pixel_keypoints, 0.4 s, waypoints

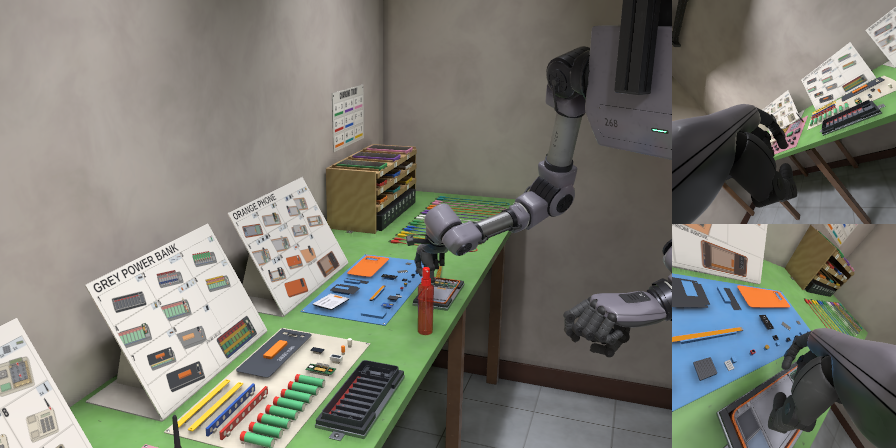R 245 151 1898, 3 96 29, -11 -29 95, 20, tips 16 22 108, 23 70 109, 5 44 73, -11 40 66, -27 37 59. L 414 208 1173, -48 84 25, 88 45 17, 10, tips 16 -29 108, 22 -64 110, 5 -43 74, -11 -40 66, -27 -37 59. Base. Camera 758, -2 -95 -30

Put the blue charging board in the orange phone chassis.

R571527482576594482564587482t500499500i500501500m500500501r500500500l500500500 L785596500752690501735677500t500501500i500500500m500500500r500500500l500499500 B500500500
